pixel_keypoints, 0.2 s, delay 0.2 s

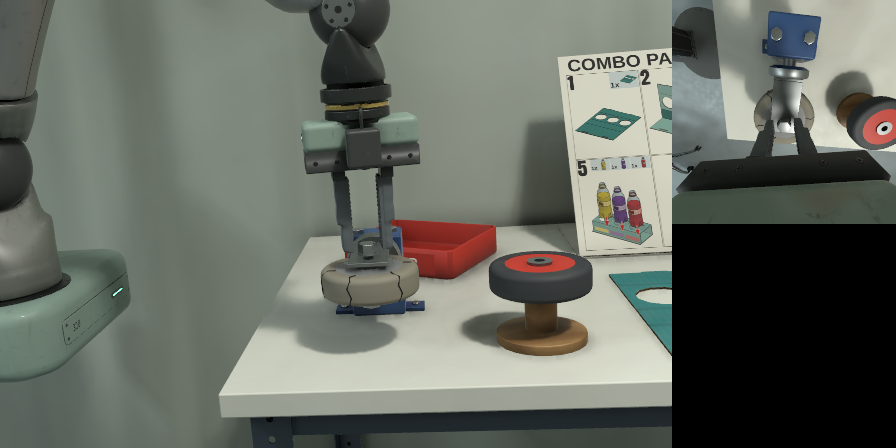R 31 14 801, 8 97 22, 99 -10 5, 28. Camera 304, -8 -97 -22

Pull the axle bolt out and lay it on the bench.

R521342500509517516551520483
